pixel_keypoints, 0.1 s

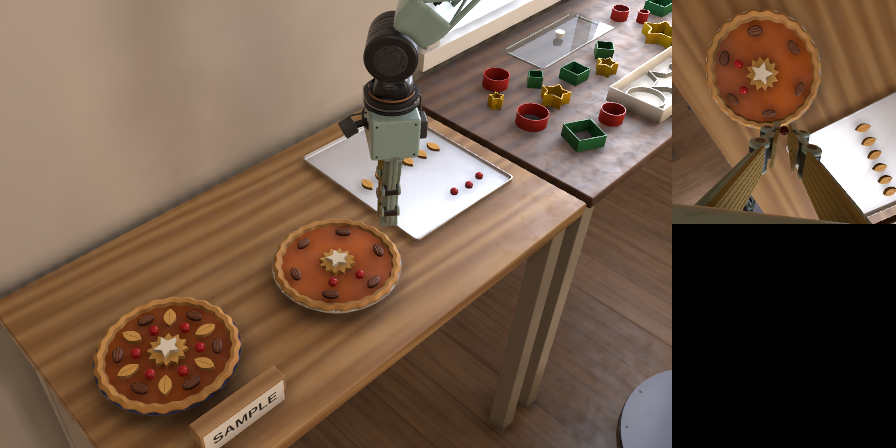R 95 -25 1358, 2 73 68, -10 -67 73, 15. Camera 998, -1 -74 -67

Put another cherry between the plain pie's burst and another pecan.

R536425486536510488532494485
